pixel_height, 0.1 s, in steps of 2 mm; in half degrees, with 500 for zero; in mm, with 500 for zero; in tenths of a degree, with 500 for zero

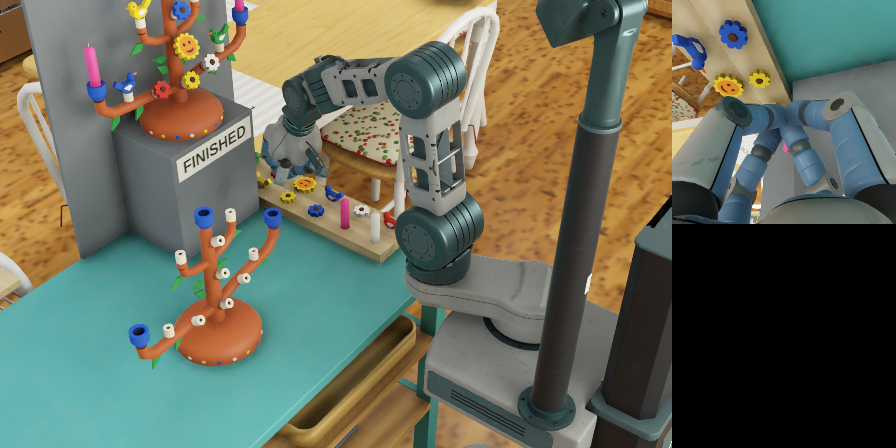R -117 1084 1552, -23 90 37, -95 -29 13, 0, tips 0 -10 157, 15 0 157, 0 6 158, -15 0 157. Base. Camera 2072, -1 62 79, 100 1 0

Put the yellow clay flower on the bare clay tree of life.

R277179479505484492501t500502499i497500499m500495497r503500498 B500500500
